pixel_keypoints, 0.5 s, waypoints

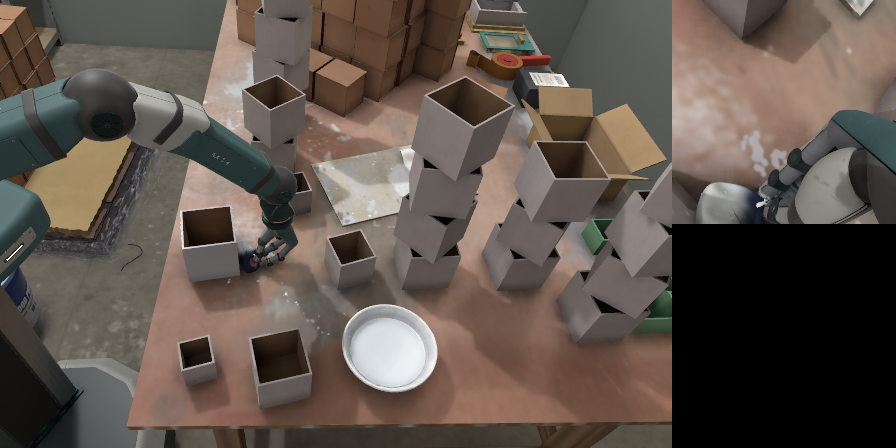R -169 77 1140, -63 66 42, 70 24 68, 0, tips 12 36 124, 23 45 124, 5 49 126. Base. Camera 1709, 8 -67 -74

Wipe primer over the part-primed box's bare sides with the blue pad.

R452464476418517477425520478t505517494i496492497m500493496 B500500500
